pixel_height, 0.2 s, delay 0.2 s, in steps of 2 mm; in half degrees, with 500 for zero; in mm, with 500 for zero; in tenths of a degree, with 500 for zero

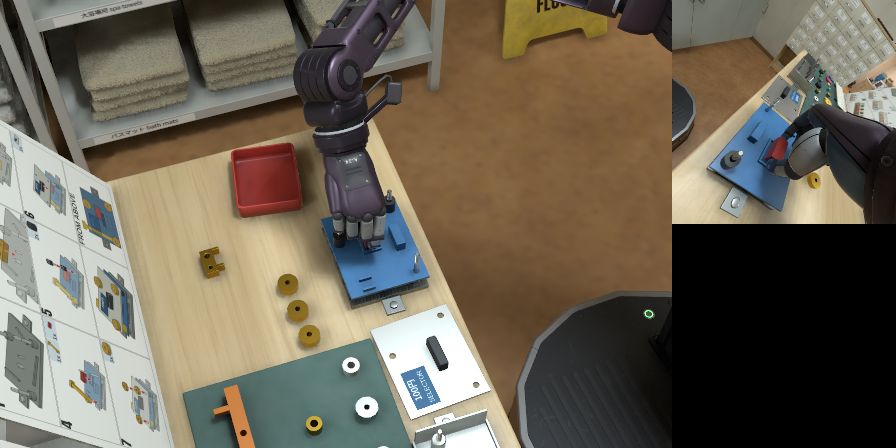R 7 1021 727, 0 100 0, 30 0 -96, 17, tips 13 19 105, 13 60 105, 5 37 62, -9 34 55, -18 33 50. Base. Camera 1923, -2 81 58, 100 3 0

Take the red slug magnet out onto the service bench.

R366199475500505500484t501515496i502484496m500500496r501500496l502500496 B500500500
